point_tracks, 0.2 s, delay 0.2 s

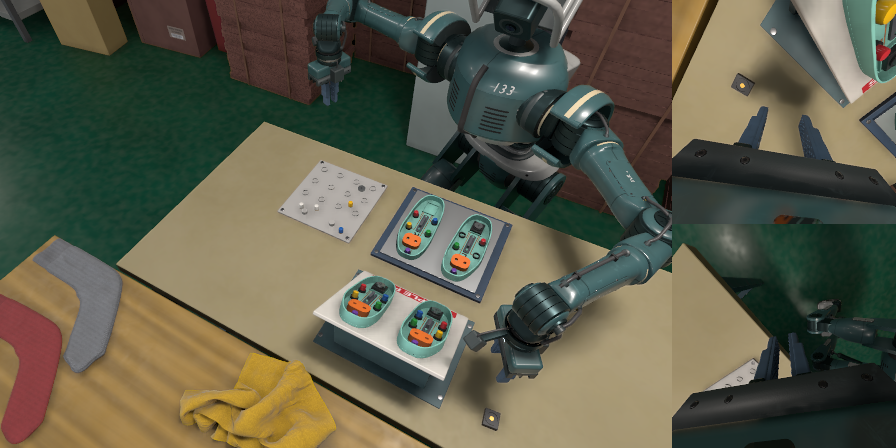R -16 -354 1299, 2 63 77, 80 -48 37, 15. L 301 253 839, 0 62 79, 3 -79 62, 44. Base. Camera 897, -1 -63 -77
0: (328.2, 59.0, 1.206)
1: (324.3, 100.0, 1.292)
2: (334.3, 95.3, 1.305)
10: (520.4, 333.4, 0.745)
11: (496.4, 345.0, 0.859)
12: (503.2, 379.2, 0.819)
base: (0.000, 0.000, 0.000)

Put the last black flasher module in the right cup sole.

0: (328.1, 59.0, 1.205)
1: (324.3, 99.9, 1.292)
2: (334.2, 95.3, 1.305)
10: (519.0, 381.5, 0.713)
11: (500.0, 388.7, 0.826)
12: (495.0, 424.2, 0.788)
